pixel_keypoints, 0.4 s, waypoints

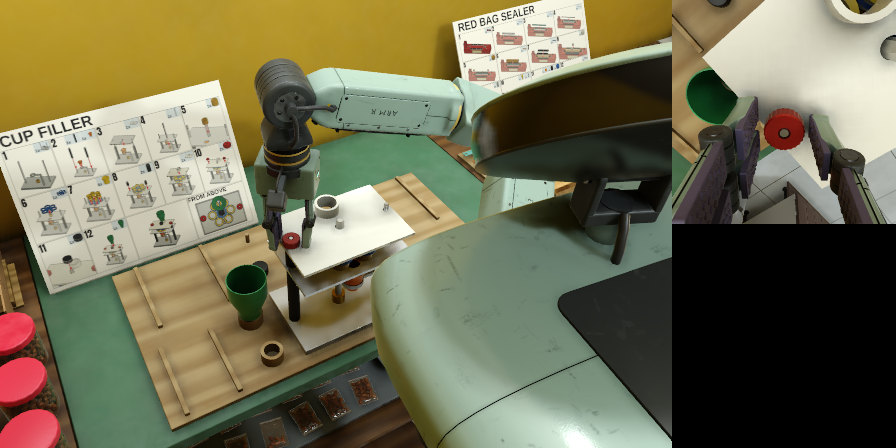R -70 16 936, -2 74 67, 99 11 -10, 36. Base. Camera 864, 2 -74 -67

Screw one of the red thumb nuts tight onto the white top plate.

R451422500444512499465516501
